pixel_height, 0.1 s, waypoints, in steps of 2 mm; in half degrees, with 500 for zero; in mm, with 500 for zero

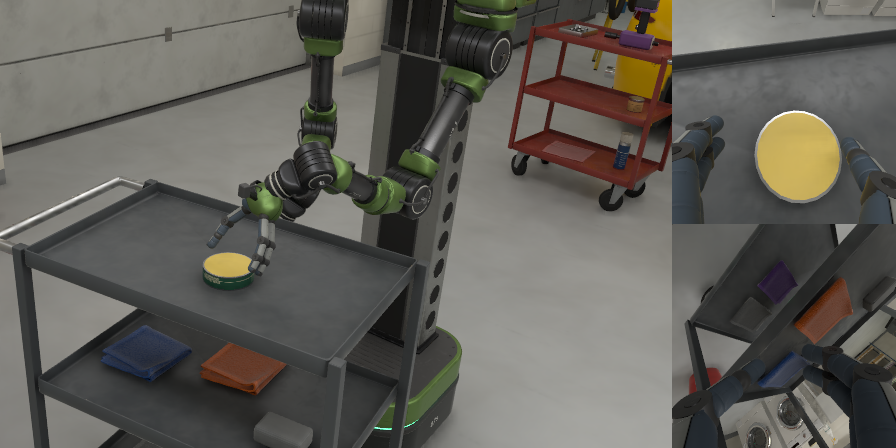R -110 996 1732, -27 71 -65, 46 -50 -73, 36, tips 0 -27 146, 12 26 147, -12 26 147. L -138 739 1349, -42 79 -45, -73 0 68, 115, tips 0 66 148, 12 -67 148, -12 -67 148. Camera 1637, 4 44 90, 100 -8 0

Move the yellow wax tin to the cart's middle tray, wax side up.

R260270321499501500499t500500501i500500500m500500500 L230256442500500500502t500499500i500501500m500501500
